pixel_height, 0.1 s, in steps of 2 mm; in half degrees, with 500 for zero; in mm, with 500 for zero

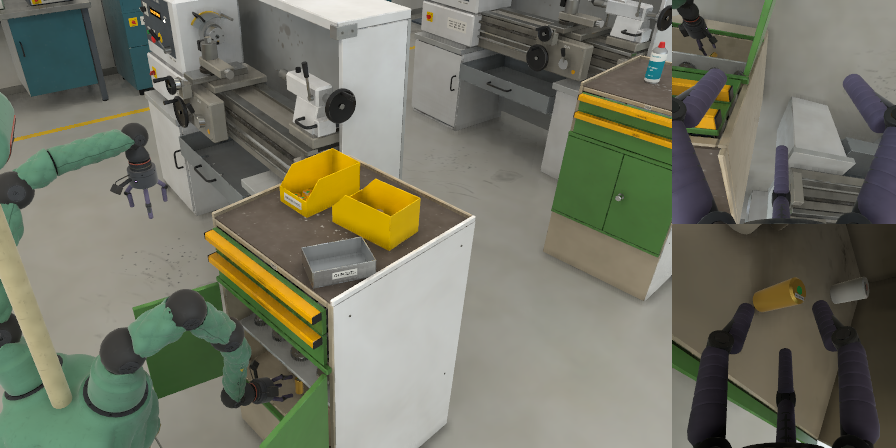R -191 1629 1426, 63 50 59, 36 -87 34, 59. L -583 967 1552, 0 100 0, -98 0 19, 102. Camera 1707, -1 55 83, 100 1 0

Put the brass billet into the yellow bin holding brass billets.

R287385037500504501500 L149208370500500500500
